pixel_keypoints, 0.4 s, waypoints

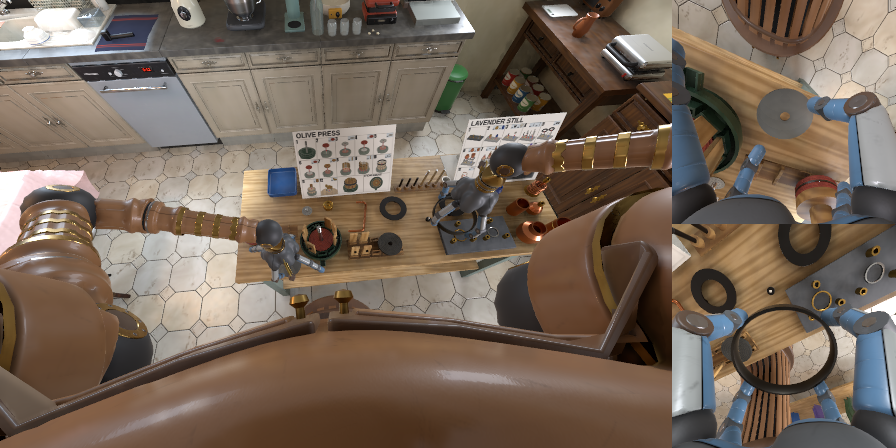R 418 -34 811, 0 42 91, 37 84 -39, 140, tips 0 -79 180, 79 0 179, 0 80 179, -80 0 179. L -195 146 917, 0 42 91, -28 87 -41, 94, tips 0 57 179, 146 0 157, 0 -57 179, -146 0 157. Base. Camera 1743, 0 -42 -91

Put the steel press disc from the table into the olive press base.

R635457499606459496629510503t499518499i467503496m498463496r538505495 L446543536446579530456536534t500500500i500500500m500500500r499500500 B500500500
